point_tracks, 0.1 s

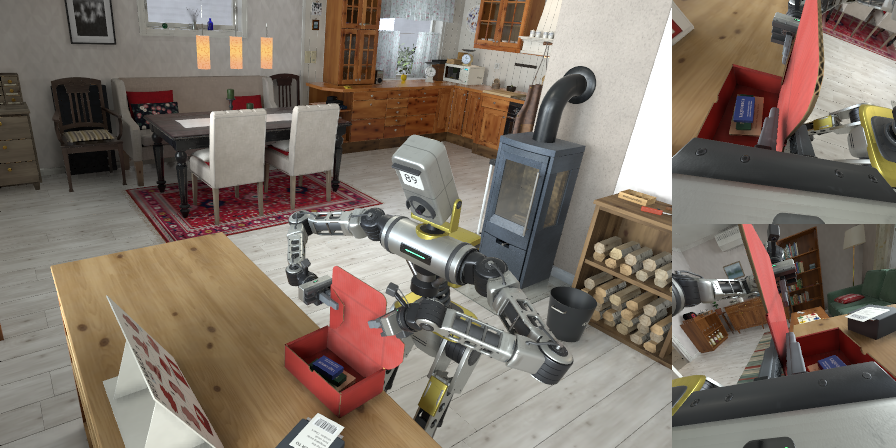R 4 234 1410, 64 35 -69, -77 24 -59, 8. L 107 263 1294, -55 24 80, 76 -25 60, 16. Base. Camera 1795, 6 -91 -40
0: (311.8, 285.3, 1.492)
1: (340.2, 301.6, 1.418)
2: (332.8, 304.9, 1.401)
10: (404.7, 317.4, 1.198)
11: (379.8, 318.9, 1.305)
12: (370.2, 323.8, 1.283)
base: (0.000, 0.000, 0.000)

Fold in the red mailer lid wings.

0: (311.8, 285.4, 1.492)
1: (339.4, 302.0, 1.416)
2: (334.1, 304.4, 1.404)
10: (415.1, 316.0, 1.167)
11: (388.8, 317.6, 1.274)
12: (379.2, 322.7, 1.253)
